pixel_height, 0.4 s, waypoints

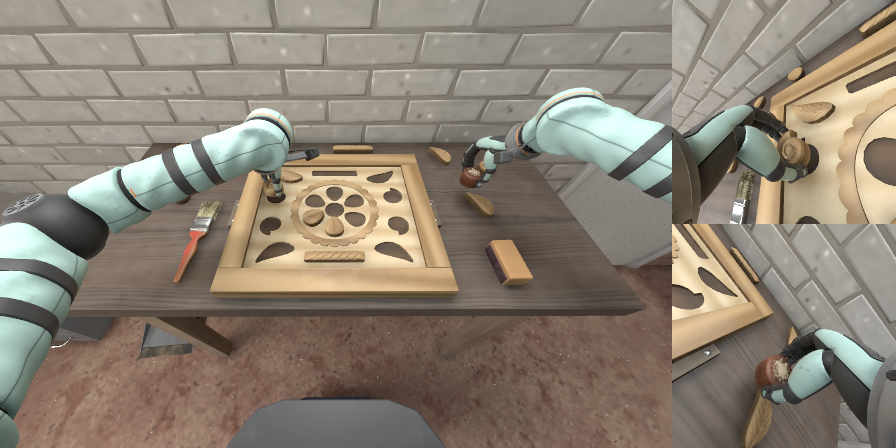R 311 365 426, 0 100 0, -17 0 98, 38, tips 13 12 105, 18 63 105, 4 62 106. L -147 393 424, 0 100 0, 50 0 -87, 43, tips 13 -9 104, 18 -66 105, 3 -64 105. Base. Head 0 40. Camera 451, 0 79 61, 100 0 0

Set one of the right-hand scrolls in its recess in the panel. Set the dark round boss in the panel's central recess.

R472173086500500500486t501514498i499491498m500496499 L272184055500499500486t502485499i500510499m500505499
